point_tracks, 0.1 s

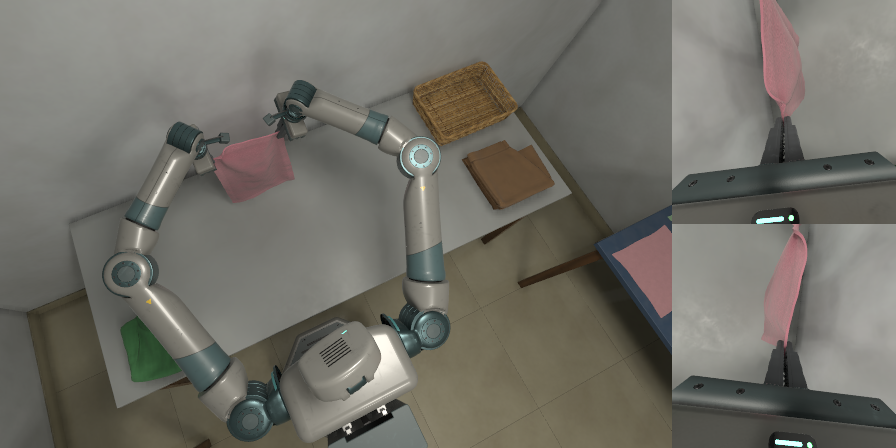R -179 -291 1237, -35 13 93, -37 -93 0, 3. L -392 -198 1198, -10 3 99, 40 92 2, 3. Base. Camera 1519, 3 -33 -94
0: (288.1, 117.9, 1.126)
1: (280.4, 135.6, 1.237)
2: (277.8, 129.0, 1.237)
10: (198.9, 150.9, 1.078)
11: (210.2, 162.6, 1.198)
12: (207.1, 155.7, 1.197)
base: (0.000, 0.000, 0.000)

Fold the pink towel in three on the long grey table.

0: (288.7, 122.2, 1.146)
1: (281.2, 138.6, 1.258)
2: (279.0, 132.9, 1.258)
10: (201.0, 154.7, 1.099)
11: (211.7, 165.2, 1.218)
12: (209.1, 159.4, 1.218)
